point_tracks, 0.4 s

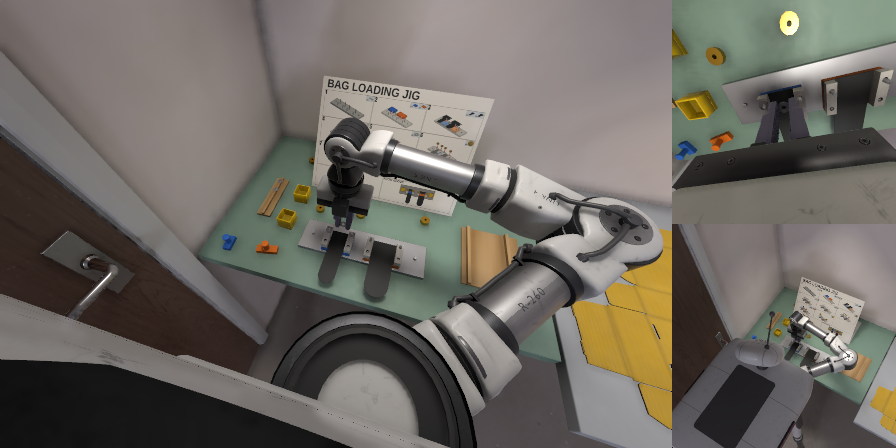R 18 -3 596, -1 59 81, 96 24 -17, 15. Base. Camera 1376, 0 -59 -81
0: (344.4, 186.2, 0.499)
1: (335.5, 219.9, 0.599)
2: (349.4, 223.3, 0.593)
base: (0.000, 0.000, 0.000)

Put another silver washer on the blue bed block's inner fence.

0: (354.1, 193.4, 0.499)
1: (346.7, 226.8, 0.597)
2: (354.8, 228.8, 0.594)
